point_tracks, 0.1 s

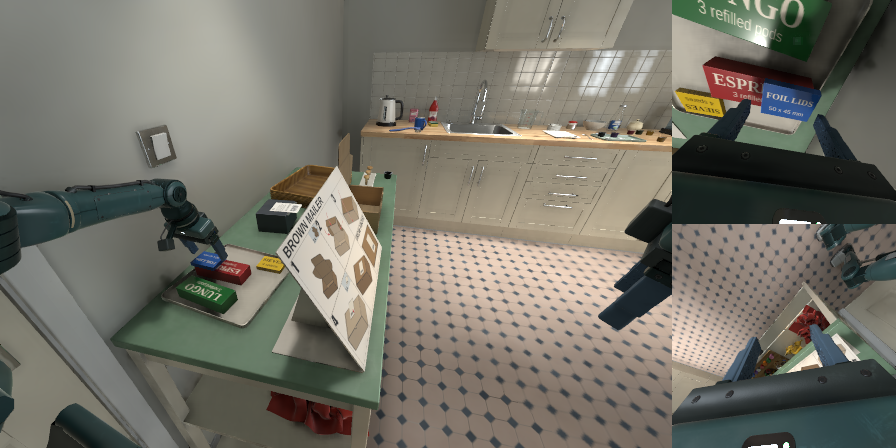R 342 90 314, -9 79 60, -79 31 -53, 70. L -351 77 726, 9 69 72, -95 -16 27, 89. Base. Camera 509, 0 -86 -51
0: (721.4, 217.2, 0.242)
1: (630.2, 282.0, 0.338)
2: (614.4, 317.4, 0.290)
10: (185.6, 220.6, 0.639)
11: (191.1, 247.4, 0.740)
12: (223.7, 254.8, 0.711)
base: (0.000, 0.000, 0.000)

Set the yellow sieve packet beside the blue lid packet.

0: (721.4, 217.2, 0.242)
1: (630.2, 282.0, 0.339)
2: (614.4, 317.4, 0.291)
10: (200.2, 217.1, 0.639)
11: (203.7, 244.5, 0.739)
12: (236.8, 251.8, 0.710)
